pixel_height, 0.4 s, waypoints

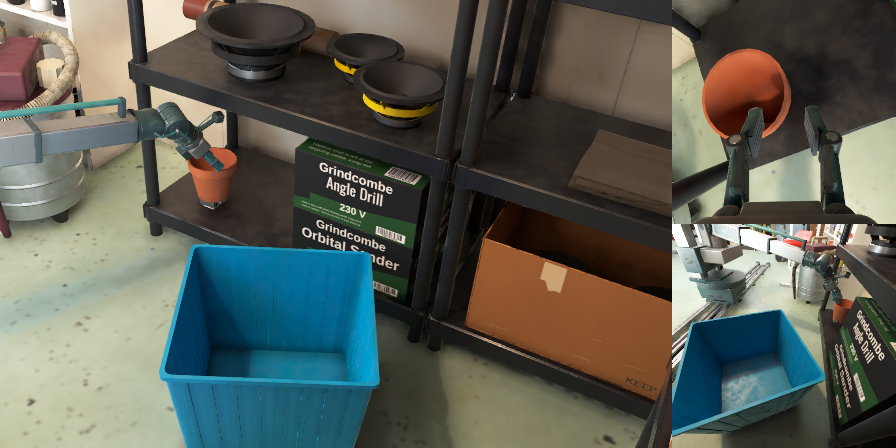R -273 1068 1786, 35 78 52, 65 21 -73, 43. Base. Camera 1264, 3 58 82, 100 -6 0

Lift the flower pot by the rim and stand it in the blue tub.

R223167150500500499500
